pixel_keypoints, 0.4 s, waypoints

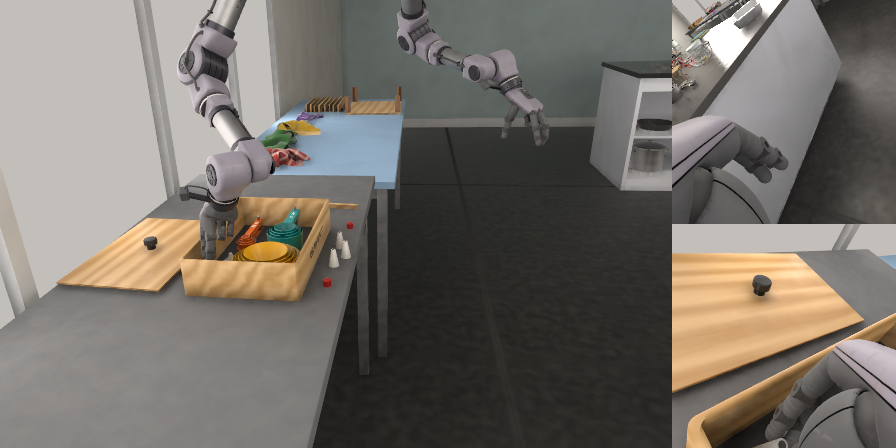R -281 66 1147, -9 98 19, -35 -21 91, 6, tips 15 35 125, 21 57 126, 5 55 125, -12 42 59, -27 39 54. L 534 -248 1489, 3 92 38, -65 -27 71, 96, tips 15 10 123, 26 -104 125, 5 -104 125, -11 -40 66, -27 -38 59. Base. Camera 573, -4 -92 -38

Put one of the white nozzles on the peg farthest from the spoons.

R377481507377561514375557508t501505499i500496499m500498499r500500500l500500500 L688307500666366500702375500t500500500i500500500m500501500r500500500l500500500 B500500500
